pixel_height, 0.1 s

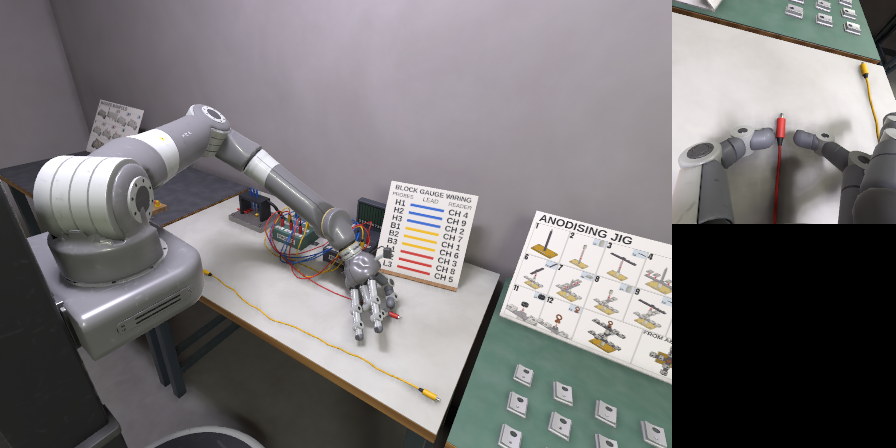R 170 648 699, 58 69 -44, -48 -15 -86, 22, tips 0 -24 158, 30 124 157, 0 22 160, -30 125 157. Camera 667, 2 49 87, 100 -4 0

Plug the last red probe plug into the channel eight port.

R388312010500499500499t500500500m500500500r500499501
